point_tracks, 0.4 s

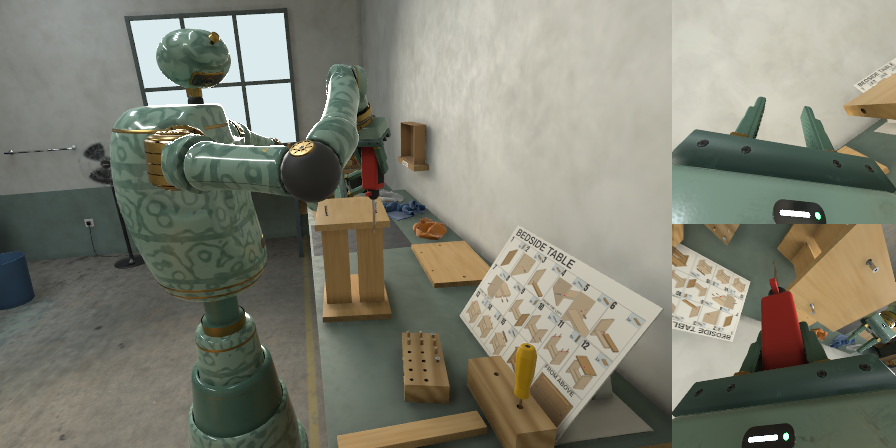R 92 -136 898, 34 71 61, -80 -12 59, 42. L 103 -159 1309, 84 -35 -41, 14 87 -47, 50. Base. Camera 1443, -7 -94 -32
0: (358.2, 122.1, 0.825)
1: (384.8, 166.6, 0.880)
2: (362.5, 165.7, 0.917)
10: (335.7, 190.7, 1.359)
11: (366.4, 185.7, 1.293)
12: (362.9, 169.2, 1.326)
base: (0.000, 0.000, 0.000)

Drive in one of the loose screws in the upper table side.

0: (328.5, 104.7, 0.877)
1: (345.6, 146.8, 0.954)
2: (338.1, 147.0, 0.963)
10: (338.5, 193.4, 1.390)
11: (359.6, 194.1, 1.288)
12: (358.3, 174.6, 1.303)
